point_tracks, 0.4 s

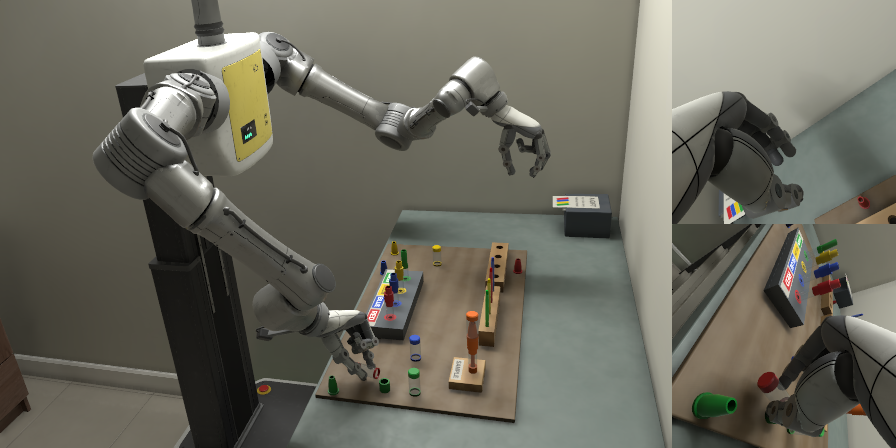R 54 266 1193, 51 85 14, 49 -42 77, 6, tips 16 35 134, 16 67 136, 7 48 69, -11 45 61. L 421 -124 1448, 10 90 42, -95 -3 30, 30, tips 15 -28 134, 26 -73 135, 7 -74 135, -11 -44 71. Camera 793, -10 -90 -42
0: (331.2, 312.7, 1.176)
1: (361.0, 370.5, 1.183)
2: (367.4, 362.2, 1.203)
3: (0.016, 0.035, 0.134)
4: (0.016, 0.067, 0.136)
5: (0.007, 0.048, 0.069)
6: (-0.011, 0.045, 0.061)
10: (522.6, 116.5, 1.398)
11: (510.1, 168.1, 1.455)
12: (533.0, 168.2, 1.440)
13: (0.015, -0.028, 0.134)
14: (0.026, -0.073, 0.135)
15: (0.007, -0.074, 0.135)
16: (-0.011, -0.044, 0.071)

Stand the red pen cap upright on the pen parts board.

0: (339.4, 305.1, 1.162)
1: (358.8, 363.5, 1.190)
2: (364.1, 357.1, 1.204)
3: (0.016, 0.043, 0.132)
4: (0.018, 0.059, 0.134)
6: (-0.011, 0.046, 0.061)
10: (522.6, 116.4, 1.398)
11: (510.1, 168.1, 1.456)
12: (533.0, 168.2, 1.441)
15: (0.007, -0.073, 0.135)
16: (-0.011, -0.043, 0.071)
